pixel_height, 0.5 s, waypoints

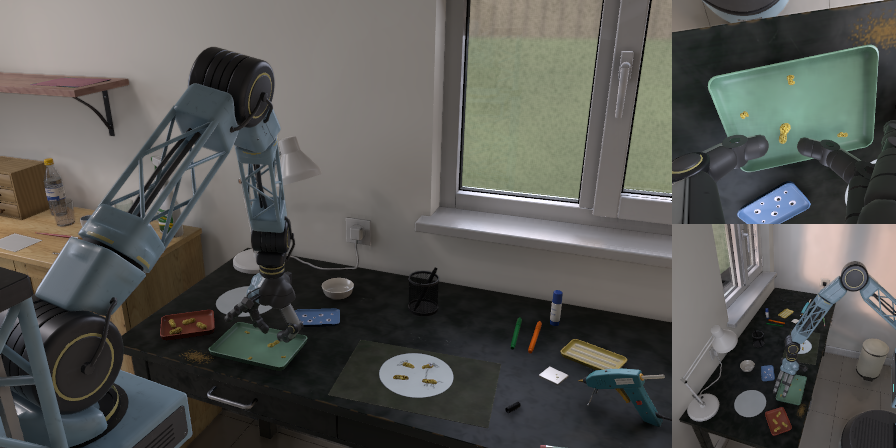R -185 830 1329, -6 100 4, -80 -7 60, 34, tips 0 -31 157, 30 124 157, 0 26 161, -30 124 157. Camera 865, -1 37 93, 100 3 0

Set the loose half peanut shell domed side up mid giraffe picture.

R272340018499531499490t500505501i500501500m500495500r500501500
